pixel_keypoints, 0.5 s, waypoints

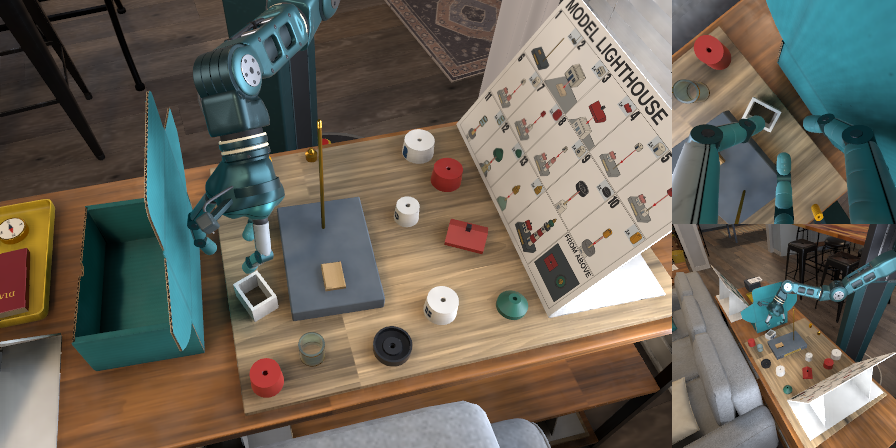R -140 32 816, -22 70 67, -58 -65 49, 53, tips 0 -34 152, 30 17 152, -30 17 152. Base. Camera 792, -1 -60 -80

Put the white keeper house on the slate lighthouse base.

R413463538415577537393529532t500500500i500500500m500499500 B500500500
